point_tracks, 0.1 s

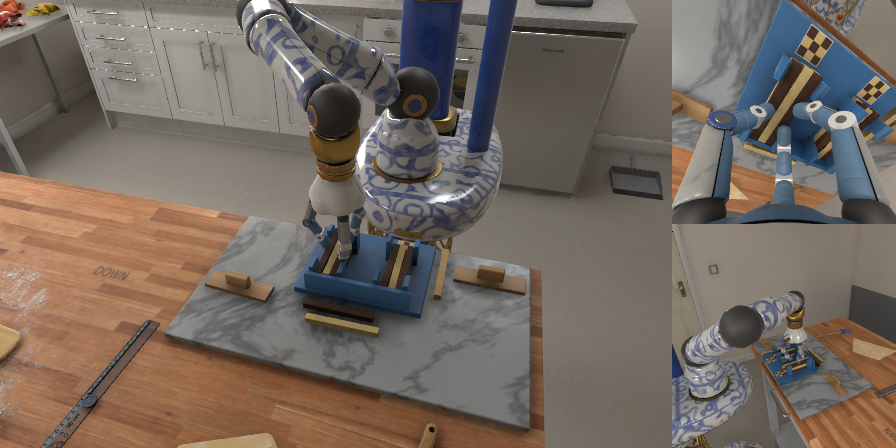R 5 34 833, 3 77 64, 96 17 -24, 25, tips 0 -21 146, 18 10 146, -18 10 147. Base. Camera 625, -3 -78 -63
0: (335.8, 186.2, 0.756)
1: (325.3, 240.6, 0.839)
2: (350.4, 245.2, 0.828)
3: (0.000, -0.021, 0.146)
4: (0.018, 0.010, 0.146)
5: (-0.018, 0.010, 0.147)
base: (0.000, 0.000, 0.000)

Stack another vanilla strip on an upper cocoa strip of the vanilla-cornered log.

0: (335.9, 182.9, 0.750)
1: (325.2, 238.1, 0.832)
2: (350.7, 242.7, 0.821)
3: (0.000, -0.020, 0.147)
4: (0.018, 0.010, 0.147)
5: (-0.018, 0.011, 0.147)
